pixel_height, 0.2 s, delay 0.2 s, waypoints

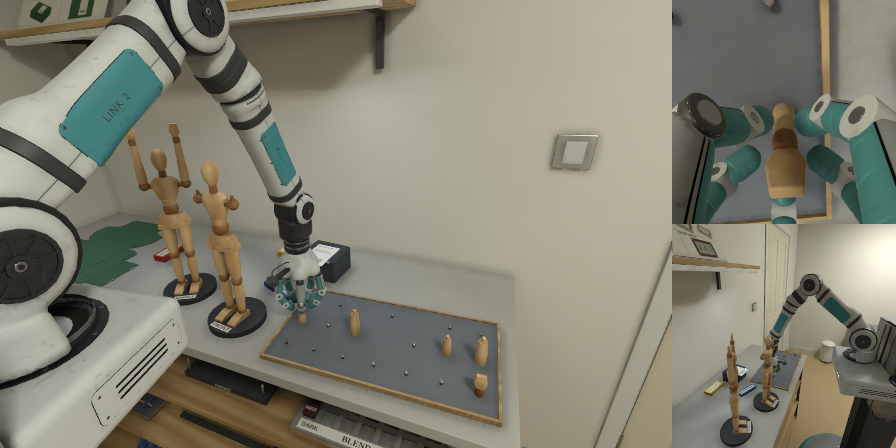R -109 534 729, -2 100 0, -14 -1 99, 32, tips 0 -25 147, 23 -7 146, 14 19 146, -14 20 146, -23 -7 146. Camera 600, -2 41 91, 100 4 0

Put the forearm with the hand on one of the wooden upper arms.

R301306050500508499502t500499500i500500500m500501500r499501500l500500500
